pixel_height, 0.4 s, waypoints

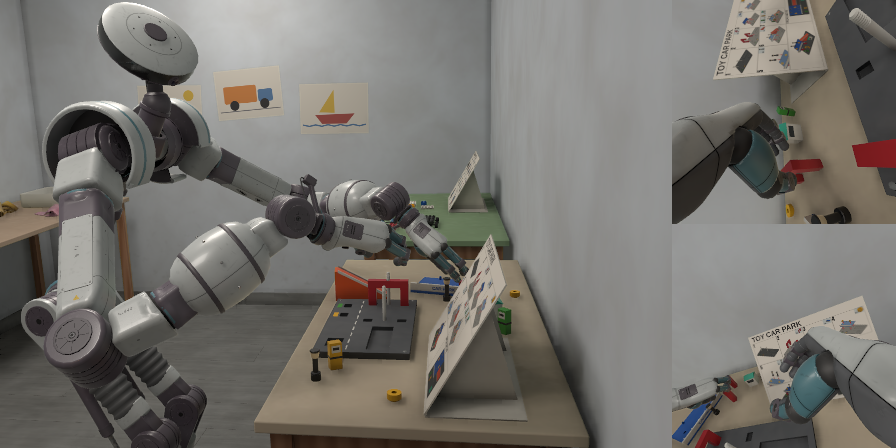R 87 349 1405, 34 58 74, 91 -1 -41, 50, tips 22 23 153, 30 93 154, 6 93 154. L 290 490 1730, 57 79 23, -37 0 93, 40, tips 21 -27 153, 30 -88 155, 6 -88 154. Base. Camera 601, -1 20 98, 100 4 0

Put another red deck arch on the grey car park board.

R382252252500500500499t500500500i500500501m500500500 L455272108503516489501t500500500i500500500m500501500 B500500500
